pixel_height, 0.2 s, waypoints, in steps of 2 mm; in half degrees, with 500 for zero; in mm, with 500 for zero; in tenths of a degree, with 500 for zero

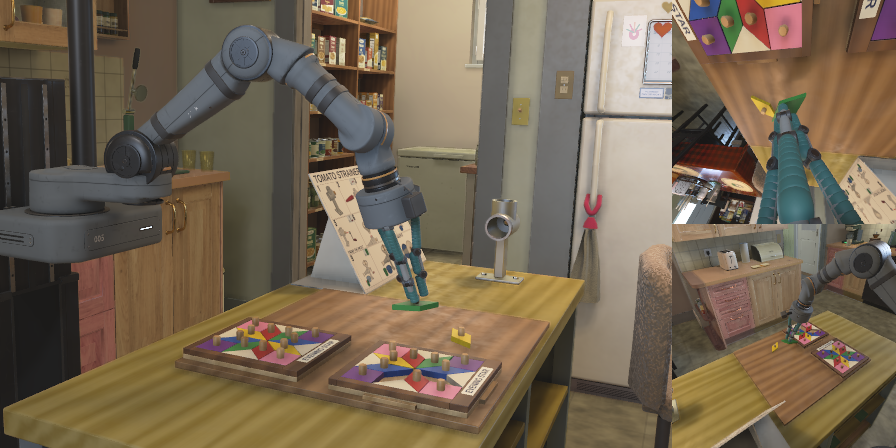R 148 332 1255, 33 94 7, -93 33 -17, 13. Base. Camera 1256, 0 17 99, 100 -3 0

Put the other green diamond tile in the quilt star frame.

R410298463500487500487 B500500500
